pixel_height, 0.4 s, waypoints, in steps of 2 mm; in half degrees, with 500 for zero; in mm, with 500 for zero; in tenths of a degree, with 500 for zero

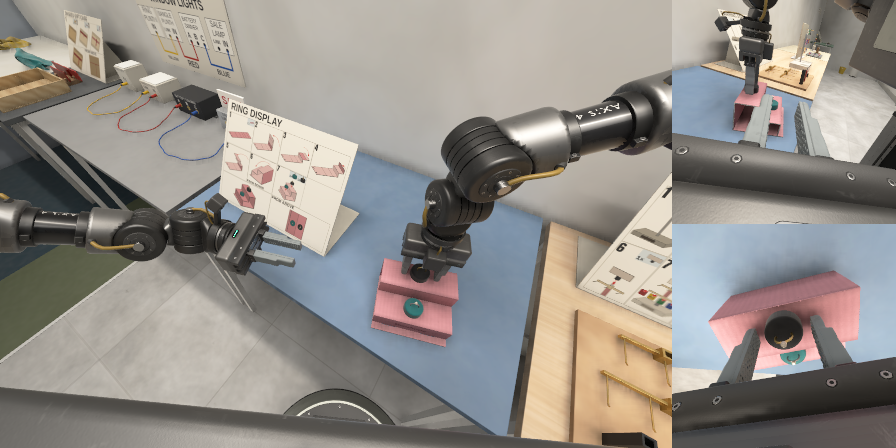R 181 476 272, 0 100 0, 97 0 -25, 57. L -82 393 262, 97 1 -25, -25 5 -97, 26. Base. Camera 1400, 0 76 65, 100 0 0

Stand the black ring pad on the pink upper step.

R437260487500500500503 L291252504 B500500500
